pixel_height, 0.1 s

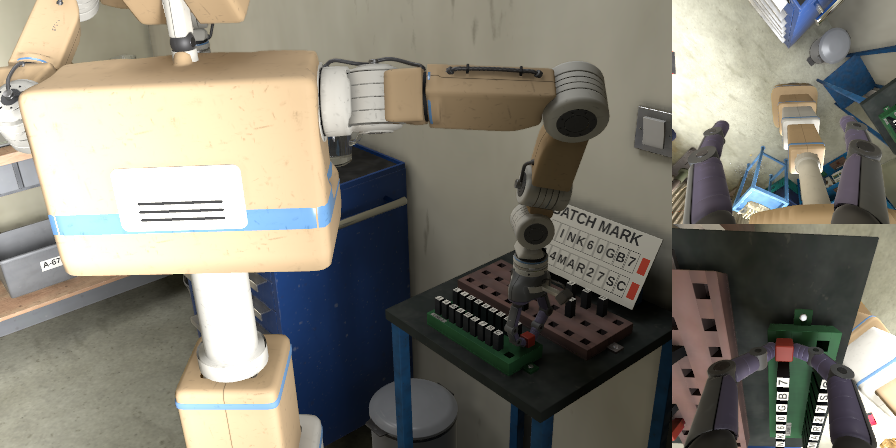R 297 815 1137, 1 100 1, -82 1 -57, 12, tips 0 -15 143, 0 15 144. L -310 471 1490, 0 100 0, 100 0 -9, 126, tips 0 75 146, 0 -74 147. Base. Camera 859, -3 44 90, 100 8 0

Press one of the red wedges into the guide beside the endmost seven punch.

R526339039500500501488t500530483i500457472 L207124388500500500500 B500500500
